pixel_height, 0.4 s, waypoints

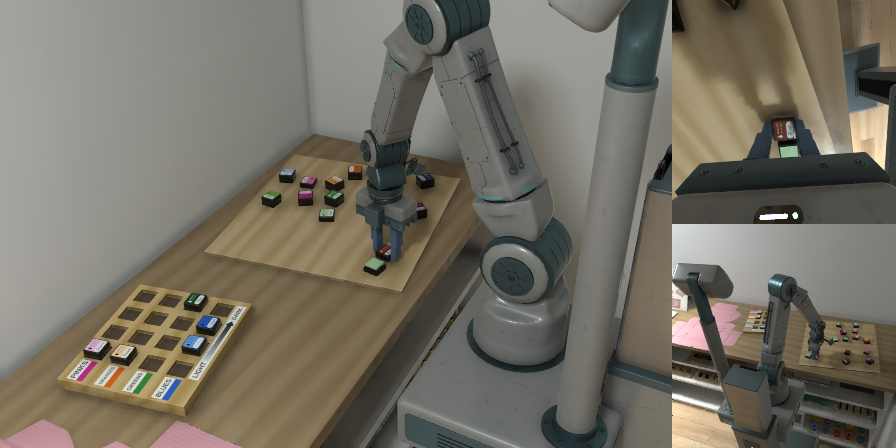R 56 847 1226, 0 100 1, 75 0 -66, 32. Base. Camera 877, -3 54 84, 100 5 0

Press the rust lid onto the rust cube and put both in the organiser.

R386227068500500500488 B500500500
